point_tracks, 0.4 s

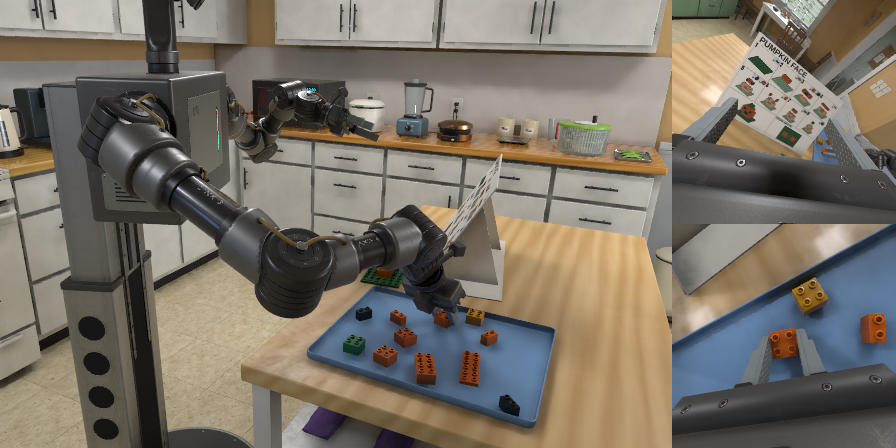R 224 187 1065, 38 64 67, 73 23 -64, 31. L 102 -261 1464, 89 39 -22, -20 -10 -97, 110. Camera 537, 2 -95 -32
0: (428.6, 280.8, 0.986)
1: (433.3, 309.6, 1.082)
2: (454.7, 318.1, 1.049)
10: (333.1, 116.2, 1.491)
11: (367.7, 124.3, 1.401)
12: (373.8, 136.8, 1.527)

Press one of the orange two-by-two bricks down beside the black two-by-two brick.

0: (429.5, 275.1, 0.982)
1: (440.5, 307.0, 1.068)
2: (449.0, 310.3, 1.055)
10: (333.0, 116.2, 1.491)
11: (367.7, 124.3, 1.400)
12: (373.8, 136.8, 1.527)
